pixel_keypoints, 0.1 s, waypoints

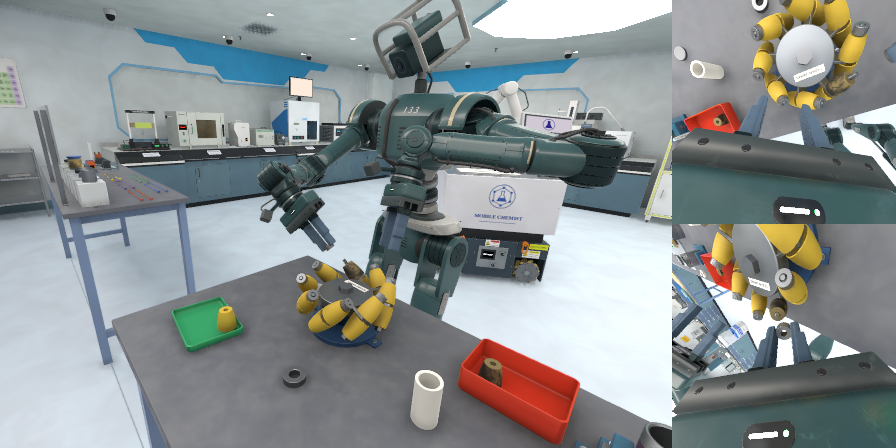R -23 46 767, 63 77 -6, -59 52 61, 19. L 110 39 652, -25 97 4, -18 -9 98, 45. Base. Camera 424, 3 -95 -31

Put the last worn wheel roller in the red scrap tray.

R435452558466502561461510555 L537444565528524553535527557 B500501500
